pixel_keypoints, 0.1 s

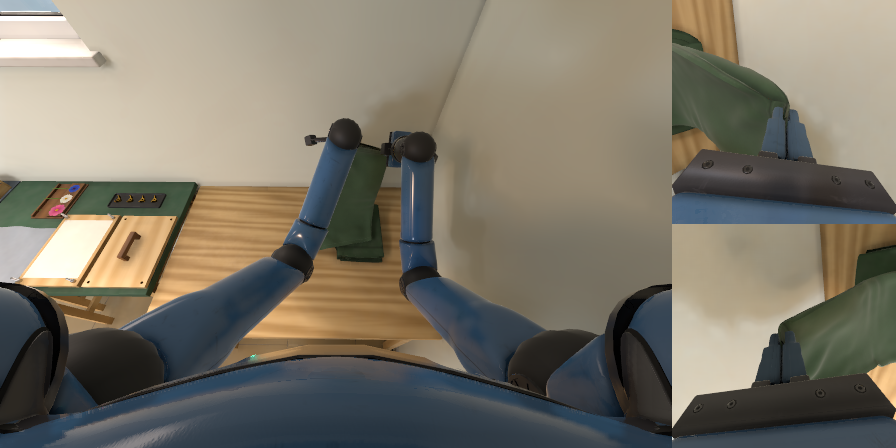R 166 -235 756, -10 -28 96, -7 96 27, 6. L 16 -261 753, -2 -27 96, 15 -95 -26, 6. Base. Head 0 57. Camera 1755, 0 -54 -84

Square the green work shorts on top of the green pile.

R564386509550384510550392506 L507370508505370508503378505 B500500500
